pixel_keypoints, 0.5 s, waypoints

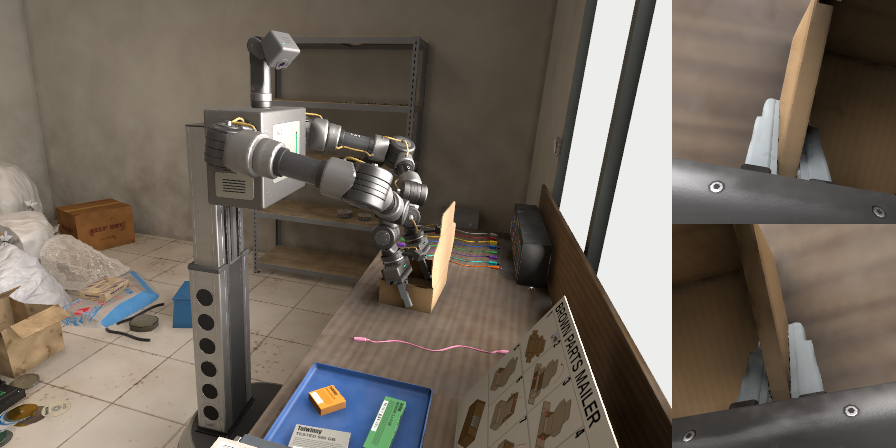R 211 225 1315, 34 94 11, -40 25 -88, 10. L 308 170 1516, 34 93 11, -40 25 -88, 9. Base. Camera 611, 3 -96 -29

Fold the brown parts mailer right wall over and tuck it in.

R558559499572613497571618503 L577525500588576503590573497 B500500500
